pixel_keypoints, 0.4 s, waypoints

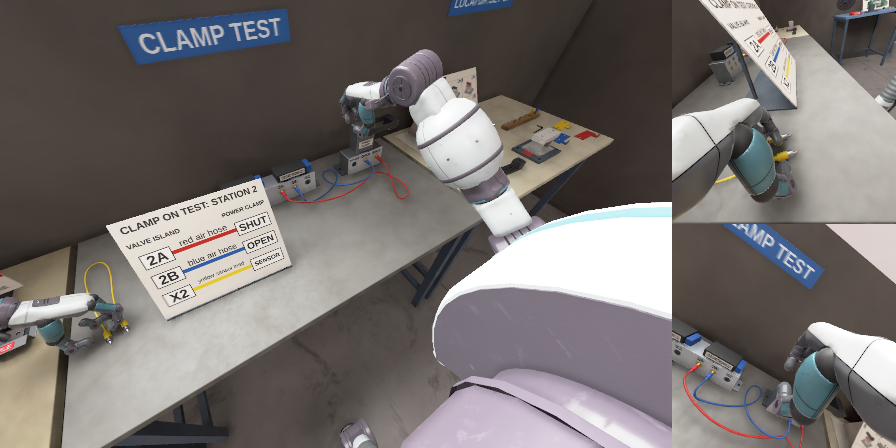R 49 -287 734, -16 44 88, -51 -80 30, 11, tips 24 36 133, 26 81 135, 9 54 93. L -592 285 628, 27 80 53, -68 55 -49, 18, tips 24 -32 133, 25 -85 135, 8 -55 93. Base. Head -32 49. Camera 678, 0 -65 -76

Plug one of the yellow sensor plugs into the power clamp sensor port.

R526300501519362499512348503t500500500i500501500m500500500 L227634508257687505276667510t500500500i500500500m500500500 B500500500
